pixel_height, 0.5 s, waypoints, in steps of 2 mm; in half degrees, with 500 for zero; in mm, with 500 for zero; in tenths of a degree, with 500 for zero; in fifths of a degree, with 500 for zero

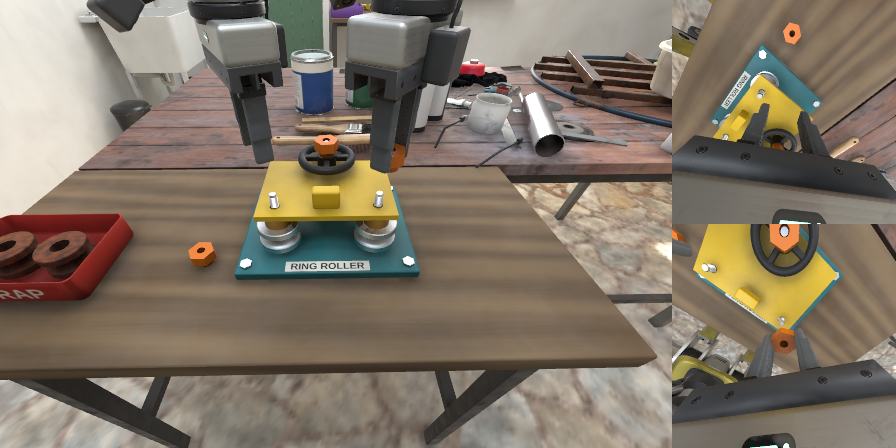R 59 146 269, 0 100 0, 61 0 79, 29. L -94 152 304, 0 100 0, -49 0 87, 41. Base. Head 0 43. Camera 1099, 0 68 73, 100 0 0

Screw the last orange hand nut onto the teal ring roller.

R384151477501500500471 L204183458501382500503 B500500500
